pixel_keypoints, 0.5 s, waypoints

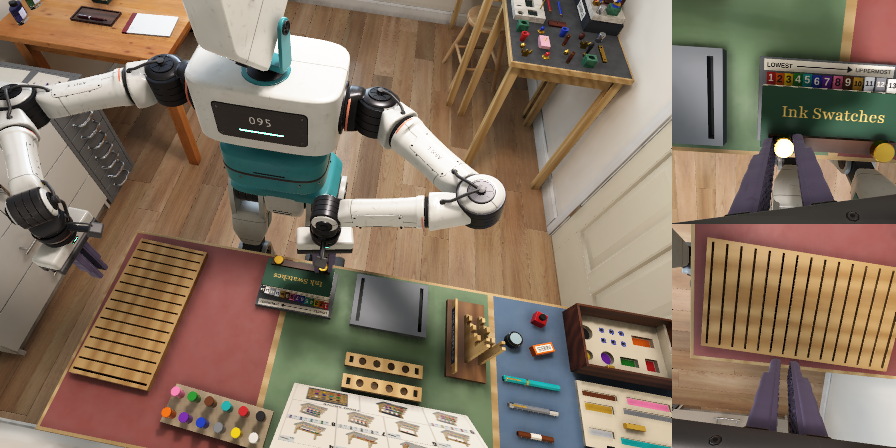R -557 107 928, -6 52 85, -20 83 -52, 10. L -34 112 1042, -5 52 85, -100 1 -7, 23. Base. Camera 1032, 5 -52 -85

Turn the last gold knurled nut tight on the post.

R237530500 L488530500484557506488567495 B500500500
